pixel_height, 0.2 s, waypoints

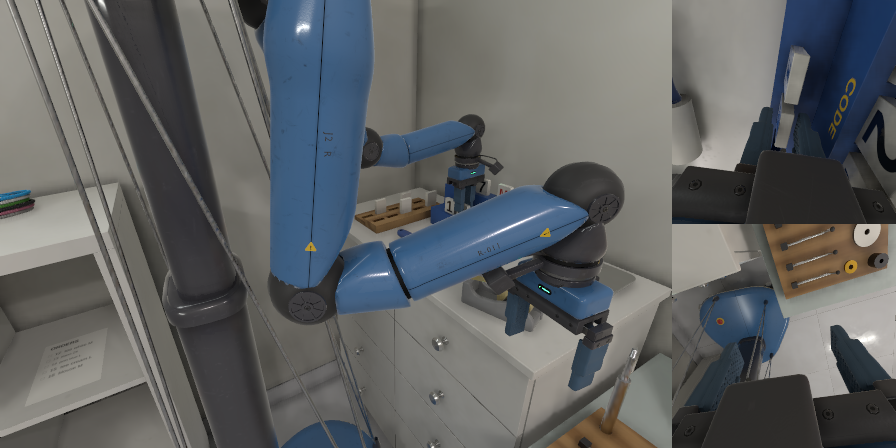R 258 379 365, 0 100 0, 34 0 -94, 94. L 343 417 961, 0 100 0, 89 0 45, 25. Base. Camera 512, -3 42 91, 100 7 0

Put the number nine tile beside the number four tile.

R544349132 L463205097 B500500500
